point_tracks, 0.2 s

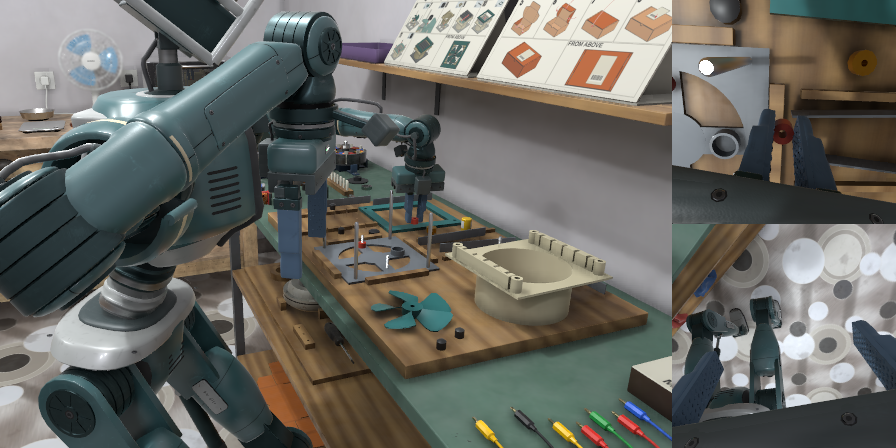R -33 23 649, -1 95 33, -18 32 -93, 110. L 181 -17 1383, -3 88 47, 98 -6 18, 17. Base. Camera 1333, 1 -95 -33
0: (303.0, 134.1, 0.609)
1: (316.9, 224.4, 0.709)
2: (289.2, 266.9, 0.588)
10: (418.0, 167.7, 1.326)
11: (420.7, 215.0, 1.387)
12: (405.5, 216.0, 1.380)
base: (0.000, 0.000, 0.000)

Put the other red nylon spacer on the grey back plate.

0: (303.1, 134.1, 0.609)
1: (317.0, 224.4, 0.709)
2: (289.3, 267.0, 0.588)
10: (408.8, 170.5, 1.281)
11: (410.8, 220.1, 1.336)
12: (401.8, 219.7, 1.338)
